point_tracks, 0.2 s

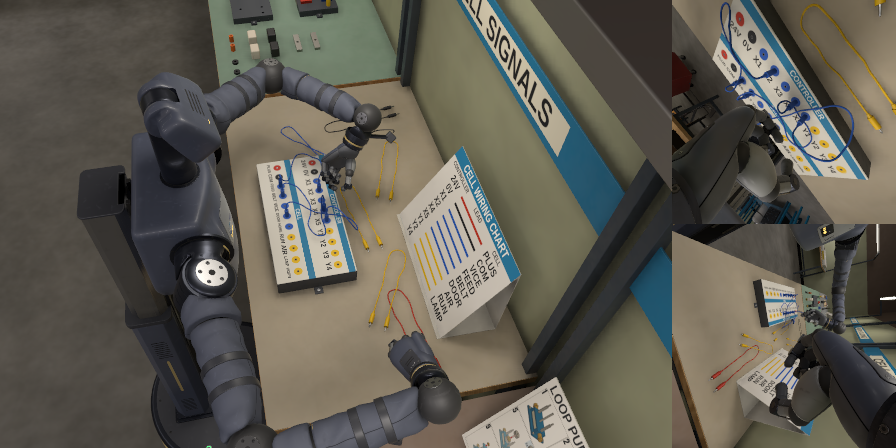R 163 273 1175, 39 19 90, -68 -60 42, 13, tips 17 27 106, 17 66 108, 6 44 74, -10 40 66, -21 39 60. L 5 -86 1611, -15 99 -5, 57 5 -82, 13, tips 18 -27 106, 18 -67 107, 6 -43 74, -10 -40 66, -21 -39 60. Base. Camera 1385, 1 -61 -79
0: (398.9, 360.7, 1.067)
1: (422.6, 365.4, 1.168)
2: (410.6, 354.0, 1.182)
3: (0.017, 0.027, 0.106)
4: (0.017, 0.066, 0.108)
5: (0.006, 0.044, 0.074)
6: (-0.010, 0.040, 0.066)
7: (-0.021, 0.039, 0.060)
10: (343.4, 148.5, 1.617)
11: (340.5, 191.6, 1.597)
12: (333.4, 191.5, 1.625)
13: (0.018, -0.027, 0.106)
14: (0.018, -0.067, 0.107)
15: (0.006, -0.043, 0.074)
16: (-0.010, -0.040, 0.066)
17: (-0.021, -0.039, 0.060)
base: (0.000, 0.000, 0.000)

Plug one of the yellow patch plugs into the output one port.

0: (398.8, 360.6, 1.067)
1: (422.5, 365.3, 1.168)
2: (410.5, 353.9, 1.182)
10: (348.1, 149.0, 1.608)
11: (341.7, 192.0, 1.591)
12: (337.2, 191.9, 1.622)
13: (0.017, -0.026, 0.107)
14: (0.017, -0.068, 0.107)
